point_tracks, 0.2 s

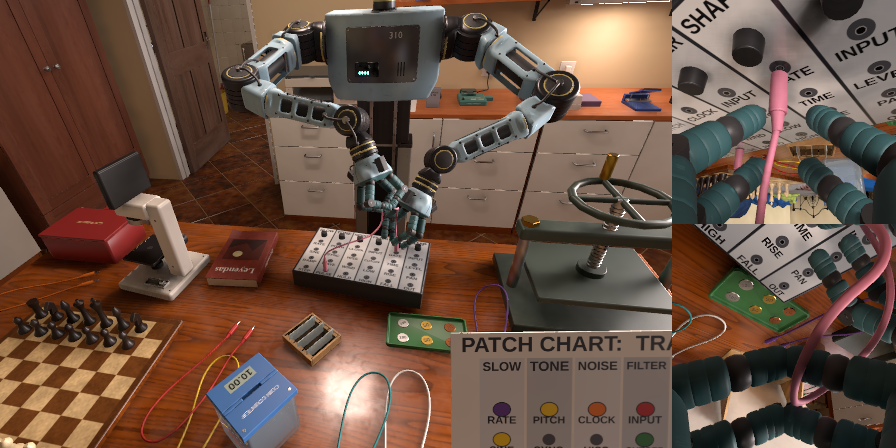R 117 -22 807, 37 93 6, 81 -35 46, 0, tips 19 -3 109, 19 6 109, -19 4 110, -19 -5 109. L 147 37 901, -47 87 14, 59 43 -69, 22, tips 18 20 131, 19 -18 130, -19 -17 131, -19 17 131. Base. Camera 1402, -5 -83 -56
0: (367.5, 163.0, 0.800)
1: (383.7, 214.7, 0.803)
2: (390.4, 211.6, 0.812)
3: (0.019, -0.003, 0.109)
4: (0.019, 0.006, 0.109)
5: (-0.019, 0.004, 0.110)
6: (-0.019, -0.005, 0.109)
10: (417.9, 195.5, 0.885)
11: (399.6, 241.6, 0.887)
12: (387.9, 234.0, 0.916)
13: (0.018, 0.020, 0.131)
14: (0.019, -0.018, 0.130)
15: (-0.019, -0.017, 0.131)
16: (-0.019, 0.017, 0.131)
base: (0.000, 0.000, 0.000)

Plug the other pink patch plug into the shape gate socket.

0: (367.4, 162.8, 0.801)
1: (383.6, 214.5, 0.804)
2: (390.2, 211.5, 0.813)
3: (0.019, 0.010, 0.097)
4: (0.019, -0.013, 0.090)
5: (-0.019, -0.015, 0.089)
6: (-0.019, 0.015, 0.089)
10: (417.9, 193.9, 0.884)
11: (400.8, 240.9, 0.885)
12: (387.2, 232.0, 0.919)
13: (0.018, 0.021, 0.131)
14: (0.019, -0.023, 0.131)
15: (-0.019, -0.020, 0.131)
16: (-0.019, 0.020, 0.132)
